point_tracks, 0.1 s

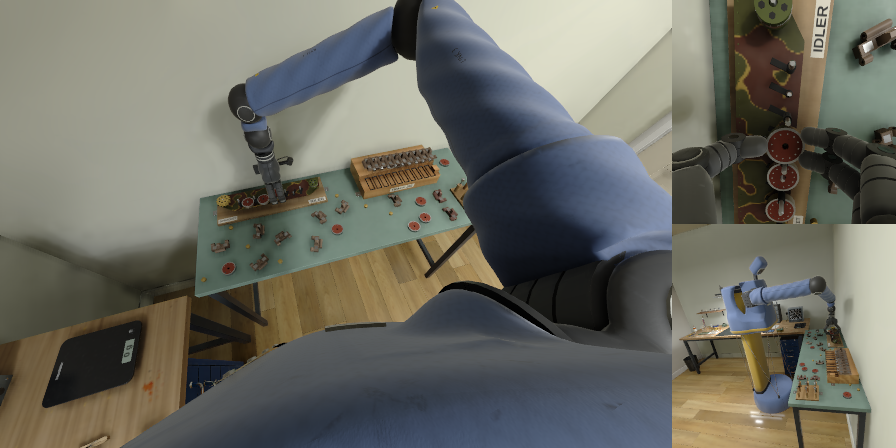R -228 -120 879, 0 54 84, 28 81 -52, 36, tips 0 -30 158, 15 28 160, -15 28 160. Base. Head -16 57. Camera 1530, 0 -54 -84
0: (269.2, 169.8, 0.778)
1: (275.8, 187.2, 0.893)
2: (277.8, 197.8, 0.864)
3: (0.000, -0.030, 0.158)
4: (0.015, 0.028, 0.160)
5: (-0.015, 0.028, 0.160)
base: (0.000, 0.000, 0.000)
head: (-0.278, 0.995)

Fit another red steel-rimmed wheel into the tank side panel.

0: (269.9, 171.6, 0.783)
1: (276.6, 190.0, 0.895)
2: (278.1, 197.7, 0.874)
3: (0.000, -0.024, 0.156)
4: (0.015, 0.023, 0.158)
5: (-0.015, 0.024, 0.159)
